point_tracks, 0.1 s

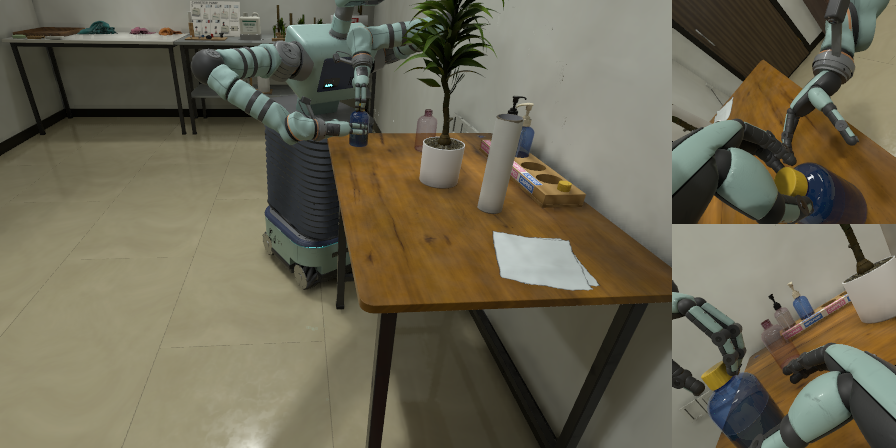R 45 -297 1284, 41 -24 88, 90 23 -36, 81, tips 13 -8 104, 17 86 105, 4 86 105. L 70 -364 1300, -2 87 50, -9 -50 86, 32, tips 12 -16 105, 20 -61 106, 5 -61 105. Base. Camera 1180, 2 -87 -49
0: (333.6, 127.0, 1.178)
1: (334.9, 122.9, 1.302)
2: (365.2, 127.7, 1.266)
3: (0.013, -0.008, 0.104)
4: (0.017, 0.086, 0.105)
5: (0.004, 0.086, 0.105)
10: (359.6, 63.8, 1.241)
11: (356.5, 102.8, 1.323)
12: (358.9, 107.1, 1.278)
13: (0.012, -0.016, 0.105)
14: (0.020, -0.061, 0.106)
15: (0.005, -0.061, 0.105)
base: (0.000, 0.000, 0.000)

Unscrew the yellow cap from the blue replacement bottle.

0: (333.5, 126.9, 1.178)
1: (334.8, 122.9, 1.302)
2: (365.2, 127.6, 1.266)
3: (0.013, -0.008, 0.105)
10: (359.6, 63.6, 1.240)
11: (356.3, 102.2, 1.327)
12: (359.1, 107.4, 1.273)
13: (0.012, -0.011, 0.105)
14: (0.020, -0.067, 0.106)
15: (0.005, -0.067, 0.105)
